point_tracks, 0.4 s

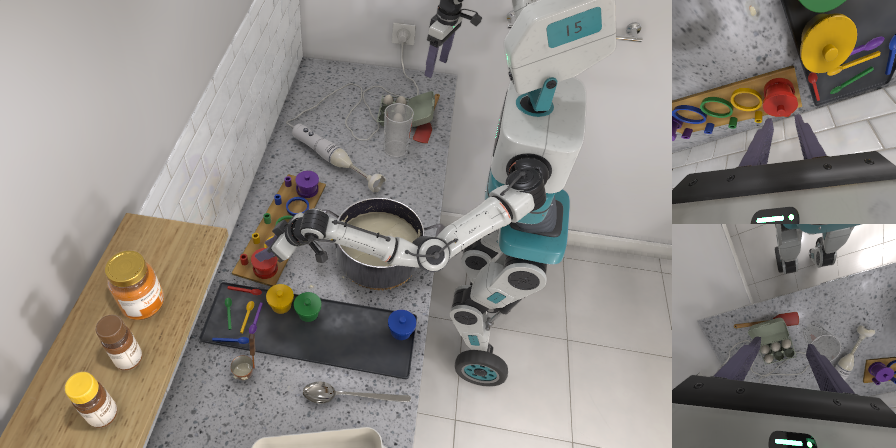R 317 -500 1863, -6 60 80, -58 63 -52, 85. L -194 72 1620, -55 28 79, -47 68 -56, 40. Base. Camera 2320, -1 -63 -77
0: (443.1, 31.9, 1.768)
1: (443.4, 56.5, 1.890)
2: (427.1, 72.9, 1.836)
10: (285.6, 238.1, 1.526)
11: (258.5, 257.1, 1.603)
12: (270.2, 241.6, 1.637)
base: (0.000, 0.000, 0.000)

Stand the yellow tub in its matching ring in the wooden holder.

0: (443.1, 31.9, 1.767)
1: (443.5, 56.5, 1.890)
2: (427.2, 72.8, 1.836)
10: (296.2, 251.2, 1.464)
11: (269.2, 274.3, 1.539)
12: (279.3, 257.1, 1.574)
